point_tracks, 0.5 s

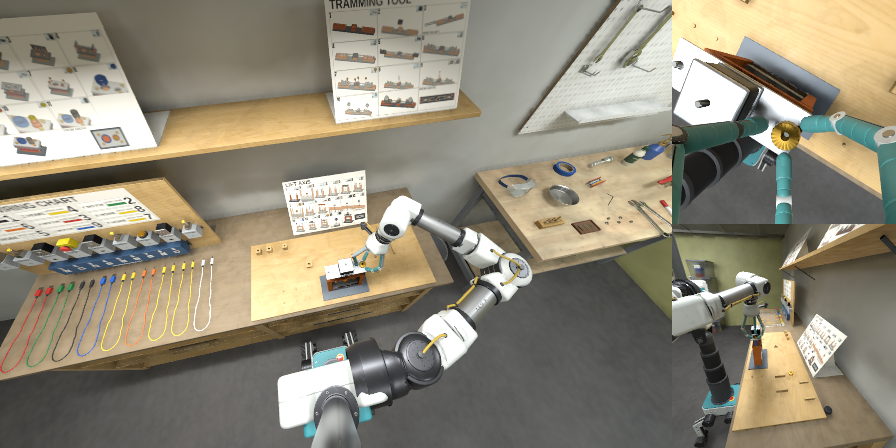R 108 160 902, -24 57 79, 96 -1 30, 35, tips 0 -24 199, 21 12 200, -20 12 200. Base. Camera 1077, 0 -54 -84
0: (372.9, 248.4, 0.807)
1: (355.6, 263.1, 0.894)
2: (368.1, 262.2, 0.910)
3: (0.000, -0.024, 0.199)
4: (0.021, 0.012, 0.200)
5: (-0.020, 0.012, 0.200)
base: (0.000, 0.000, 0.000)

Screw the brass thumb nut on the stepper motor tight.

0: (372.8, 248.5, 0.807)
1: (361.8, 269.0, 0.885)
2: (362.1, 256.9, 0.918)
4: (0.021, 0.013, 0.199)
5: (-0.020, 0.012, 0.199)
